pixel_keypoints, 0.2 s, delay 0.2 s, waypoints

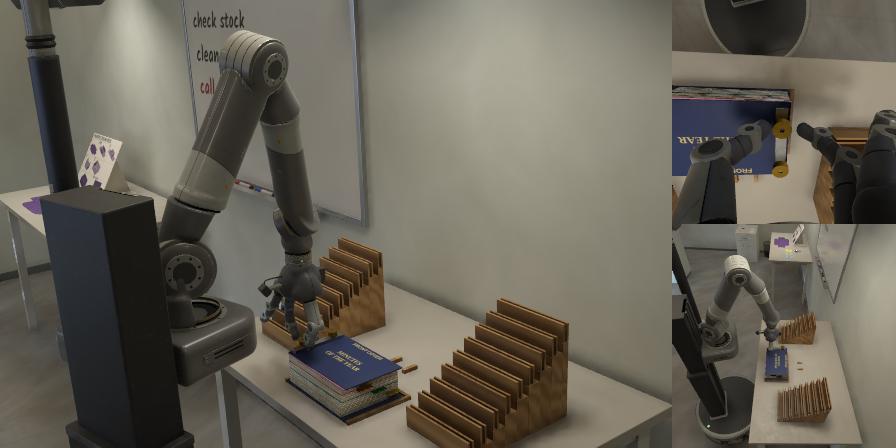R -78 252 1799, 2 94 33, -56 -26 79, 35, tips 0 -30 176, 30 119 162, 0 28 178, -30 125 157. Base. Camera 861, -6 -96 -28

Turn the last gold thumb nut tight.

R464591502475665510455664489t500500500i500503497m500499500r500501500 B500500500
